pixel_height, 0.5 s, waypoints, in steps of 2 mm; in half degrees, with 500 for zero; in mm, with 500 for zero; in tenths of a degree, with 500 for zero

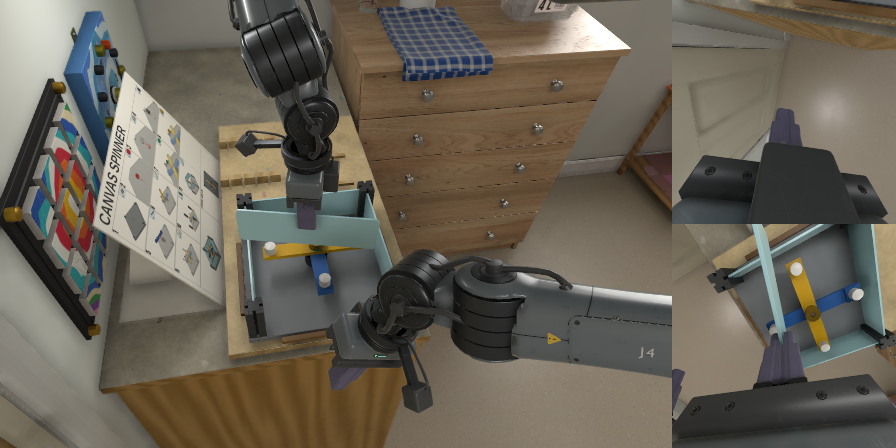R -24 547 499, 0 100 0, 6 0 100, 3. L 28 607 266, -37 93 -7, 91 37 18, 0. Base. Camera 1572, 3 74 67, 100 -4 0

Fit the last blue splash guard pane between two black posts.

R327249511500472500498 L338375483500500500500 B500500500
